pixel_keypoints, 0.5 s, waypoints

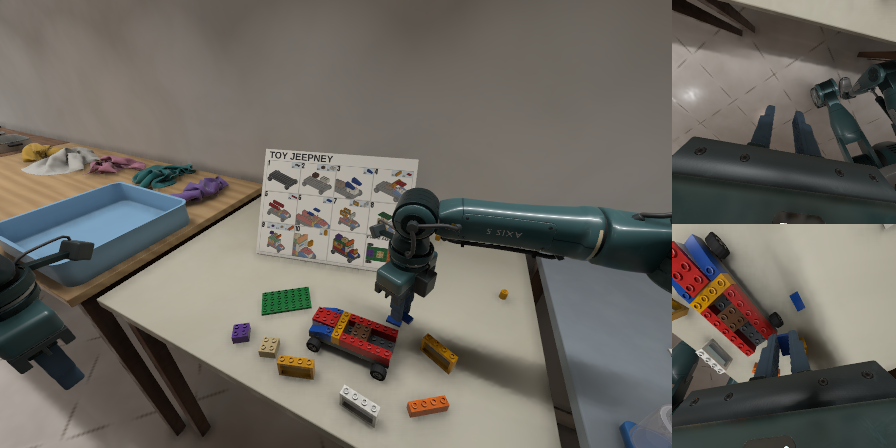R 121 161 505, 2 85 53, 73 -37 57, 15. L -350 188 346, 0 85 53, 89 24 -39, 26. Base. Camera 492, 0 -85 -53

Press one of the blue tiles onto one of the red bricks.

R509574443507655455512641448 L166621501
